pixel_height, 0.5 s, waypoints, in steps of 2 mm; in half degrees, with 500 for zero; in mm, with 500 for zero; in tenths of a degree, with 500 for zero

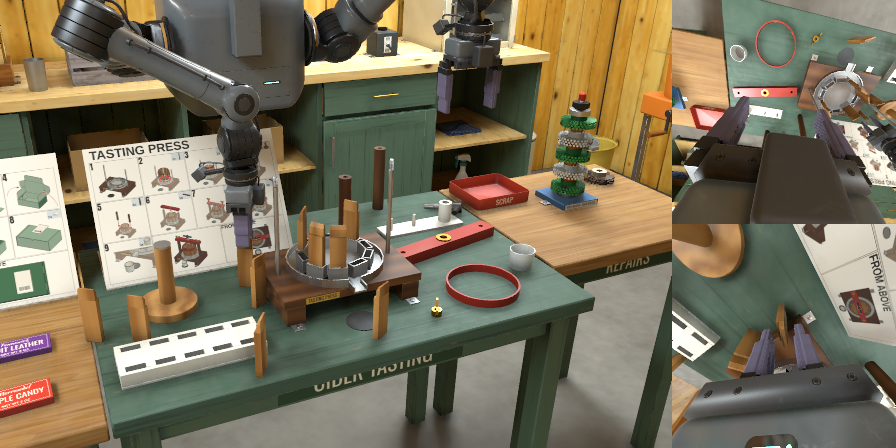R -185 621 1262, 0 100 0, 3 0 100, 30. L 256 343 1286, 0 100 0, -92 0 -40, 94. Base. Camera 1518, 0 42 91, 100 -1 0

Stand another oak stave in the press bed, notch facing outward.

R243239445500500500470 L466102587
